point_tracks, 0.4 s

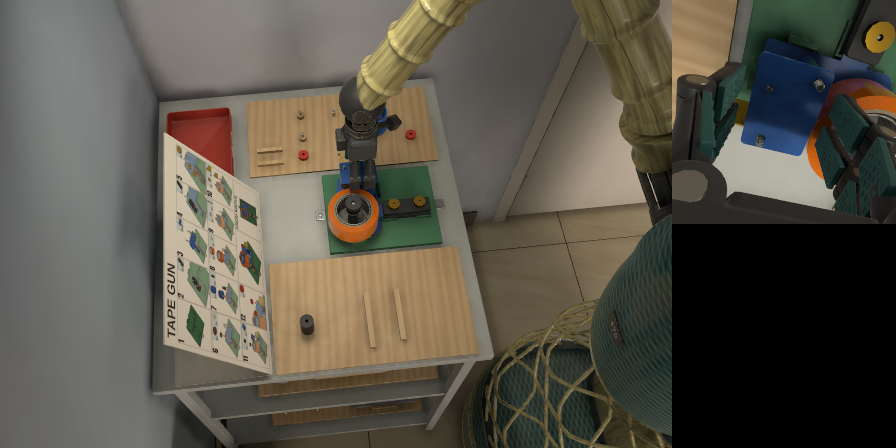R 49 -119 1399, 0 47 88, 11 88 -46, 68. Base. Camera 1286, -1 -46 -89
0: (359.8, 134.3, 1.293)
1: (355.6, 150.2, 1.420)
2: (360.8, 185.0, 1.379)
base: (0.000, 0.000, 0.000)

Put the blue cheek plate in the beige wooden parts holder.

0: (359.5, 135.2, 1.294)
1: (355.2, 150.8, 1.421)
2: (360.4, 185.6, 1.380)
